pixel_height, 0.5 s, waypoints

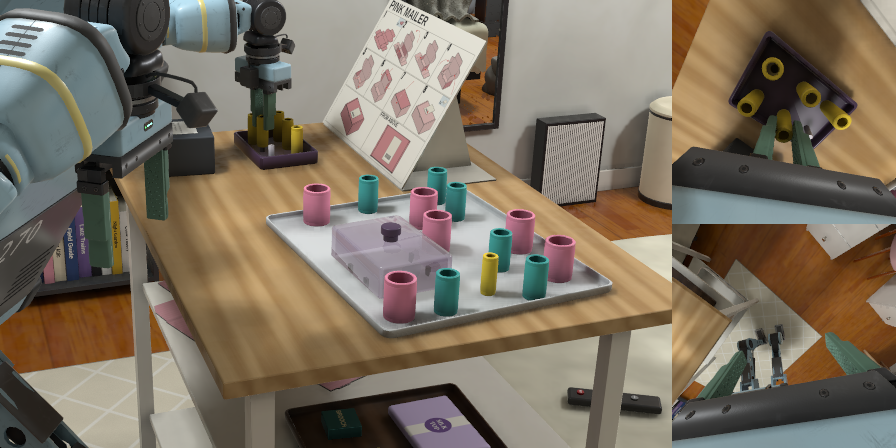R -188 410 960, 0 100 0, -28 0 -96, 110. L -128 630 2018, 0 100 0, 71 0 -70, 21. Base. Camera 698, 1 38 92, 100 -2 0

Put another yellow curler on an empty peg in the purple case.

R130229288 L262127056500500500497 B500500500
